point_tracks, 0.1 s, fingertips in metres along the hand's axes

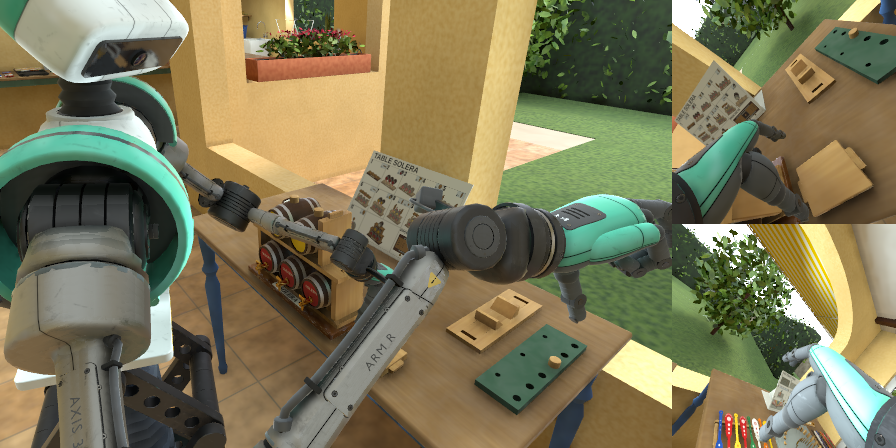R 288 50 443, 64 60 47, 71 -70 -7, 96, tips 15 -10 124, 24 103 125, 6 105 126, -10 41 66, -22 39 59. L 94 187 969, -9 84 54, -75 30 -59, 96, tips 15 13 123, 24 -101 126, 6 -106 125, -10 -40 66, -21 -39 60. Base. Camera 712, 2 -90 -44
0: (571.9, 197.9, 0.386)
1: (574.5, 311.2, 0.447)
2: (660.1, 232.2, 0.439)
3 thumb: (0.015, -0.010, 0.124)
4 index: (0.024, 0.103, 0.125)
5 middle: (0.006, 0.105, 0.126)
6 ring: (-0.010, 0.041, 0.066)
7 little: (-0.022, 0.039, 0.059)
10: (385.7, 264.7, 0.905)
11: (358.8, 318.0, 0.935)
12: (394.5, 296.4, 1.004)
13 thumb: (0.015, 0.013, 0.123)
14 index: (0.024, -0.101, 0.126)
15 middle: (0.006, -0.106, 0.125)
16 ring: (-0.010, -0.040, 0.066)
17 little: (-0.021, -0.039, 0.060)
base: (0.000, 0.000, 0.000)

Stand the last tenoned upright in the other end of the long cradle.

0: (572.0, 198.1, 0.386)
1: (574.7, 311.1, 0.447)
2: (660.0, 232.4, 0.439)
6 ring: (-0.010, 0.040, 0.066)
7 little: (-0.021, 0.039, 0.060)
10: (384.4, 286.7, 0.906)
11: (358.0, 339.3, 0.936)
12: (393.4, 315.8, 1.006)
14 index: (0.024, -0.106, 0.124)
